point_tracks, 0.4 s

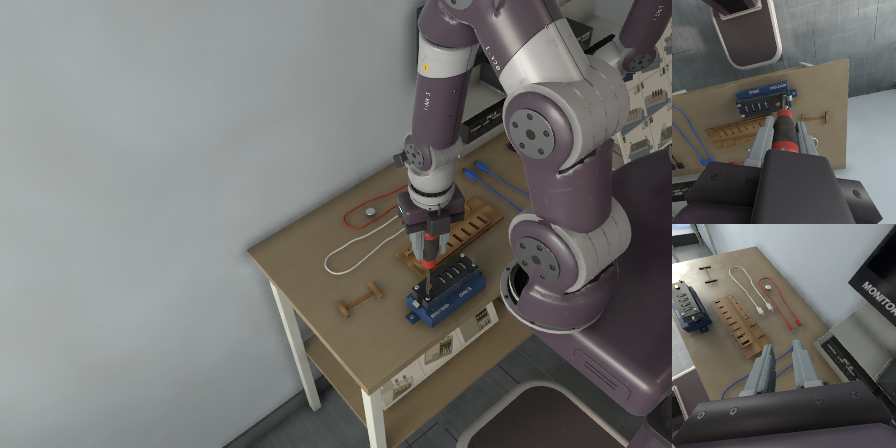R 393 -218 1137, -65 43 62, -17 -88 44, 26. L 158 39 938, 10 67 73, -97 24 -9, 30. Base. Camera 940, -11 -68 -73
0: (580.0, 82.4, 1.062)
1: (529.5, 125.9, 1.126)
2: (522.3, 108.1, 1.147)
10: (430.0, 195.5, 0.850)
11: (414.1, 249.3, 0.936)
12: (442.2, 242.1, 0.940)
base: (0.000, 0.000, 0.000)

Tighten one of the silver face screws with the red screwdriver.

0: (580.1, 82.4, 1.062)
1: (529.6, 125.9, 1.126)
2: (522.4, 108.1, 1.147)
10: (429.8, 196.9, 0.853)
11: (422.6, 248.5, 0.940)
12: (433.9, 245.5, 0.942)
